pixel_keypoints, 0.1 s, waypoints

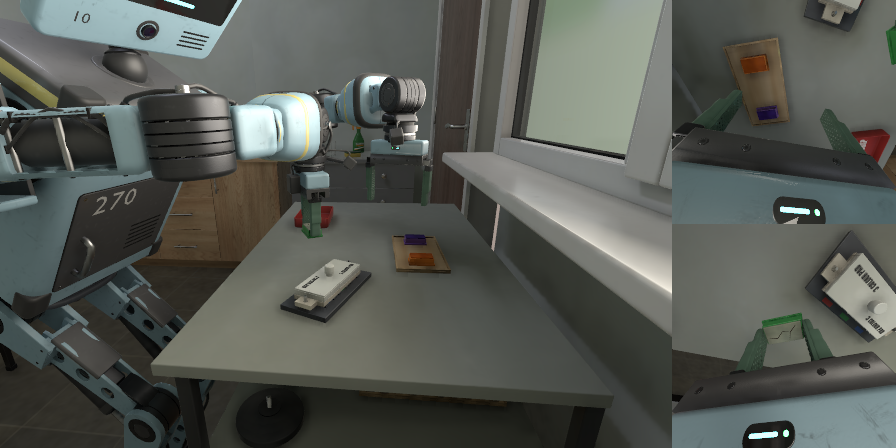R -53 4 742, 1 95 32, 35 30 -89, 49. L 133 -59 754, 1 95 30, -89 -13 44, 110. Base. Camera 320, -2 -95 -31

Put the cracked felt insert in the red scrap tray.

R473418501470495497478508505 L562374498532454500589463501 B497538535
